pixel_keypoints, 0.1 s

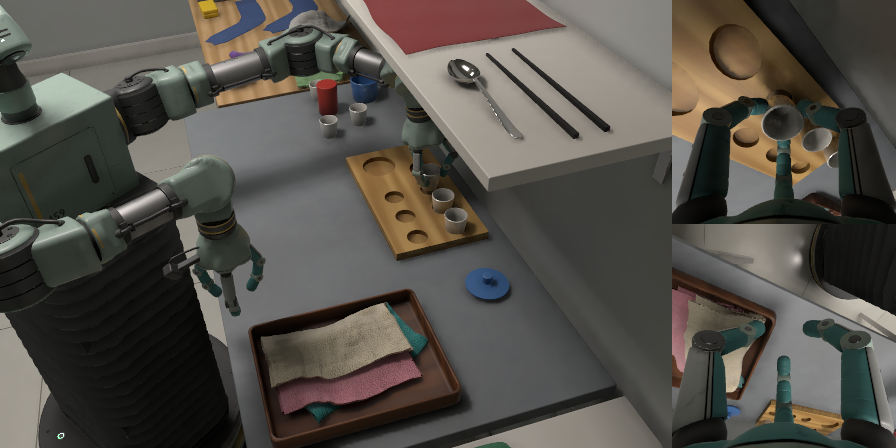R -174 119 1088, 6 76 65, -17 -63 76, 50, tips 0 -33 147, 29 16 146, -29 17 146. L 207 -111 1398, 22 74 64, 98 -16 -14, 38, tips 0 25 146, 25 -14 147, -23 -14 147. Base. Camera 899, -6 -76 -65

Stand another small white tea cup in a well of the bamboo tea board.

R385525500399627498397579502t500500500i500500500m500500500 L587360504603425504584430502t500494498i490504497m511505496 B500500500
